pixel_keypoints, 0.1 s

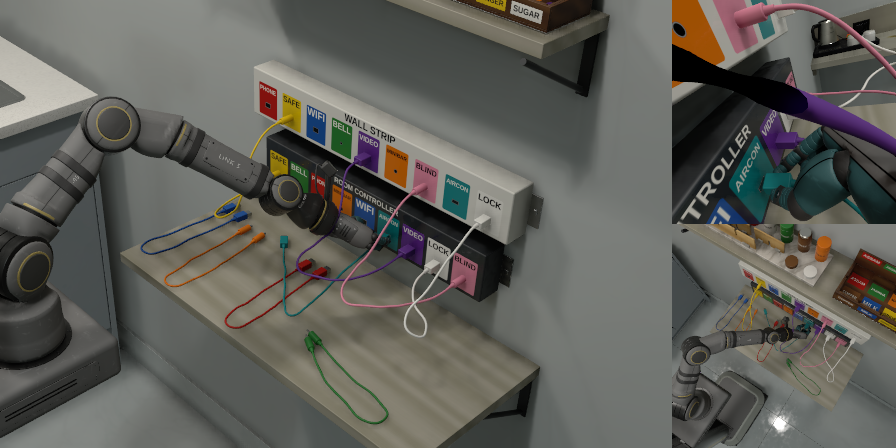R 83 24 1776, 56 12 82, 63 58 -52, 1, tips 6 30 102, 13 50 105, 5 38 53. Base. Camera 1139, 3 -83 -55

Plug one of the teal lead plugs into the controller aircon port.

R505508510542510505548517507t512533481i508465477m500500501 B500500500
